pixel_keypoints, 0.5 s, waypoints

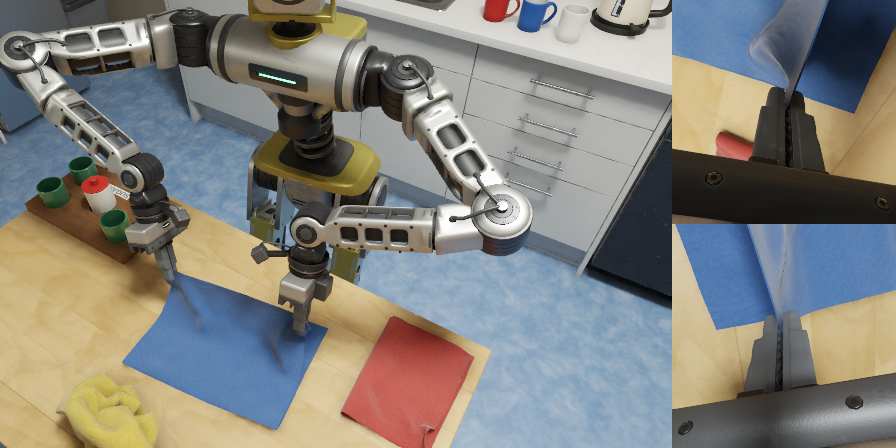R -326 96 1013, 11 90 42, -38 43 -82, 2. L -64 179 936, -13 86 50, 38 -43 82, 2. Base. Camera 1691, 1 -69 -72

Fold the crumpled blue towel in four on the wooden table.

R332497543347575534342581539 L477571548471646538467654543 B500500500
